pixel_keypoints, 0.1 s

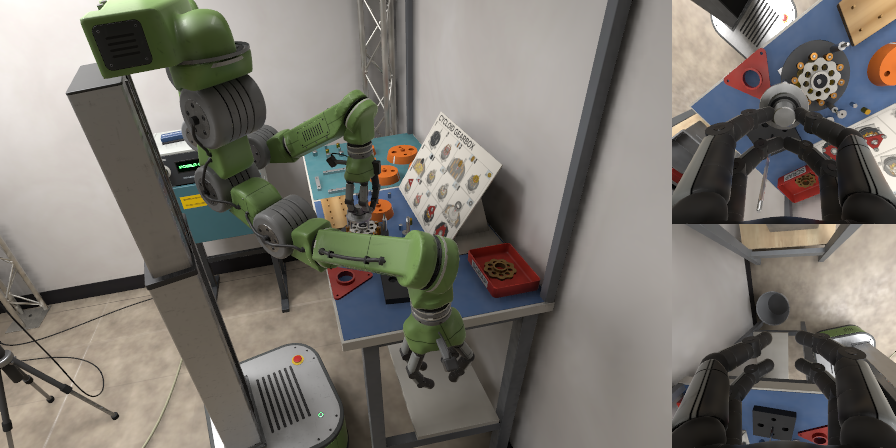R 176 253 719, 20 80 57, -97 25 -1, 25, tips 18 -20 146, 18 21 147, -18 21 147, -18 -20 147. L 74 -43 1065, 11 83 55, 45 -54 72, 18, tips 18 17 146, 18 -17 146, -18 -6 142, -18 6 142. Base. Camera 759, -11 -82 -56

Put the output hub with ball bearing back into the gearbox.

R595647500612710500587720500i500500500m500500500r500500500 L524400536530458528524464542t500487495i500519492m500509496r500491496 B500500500
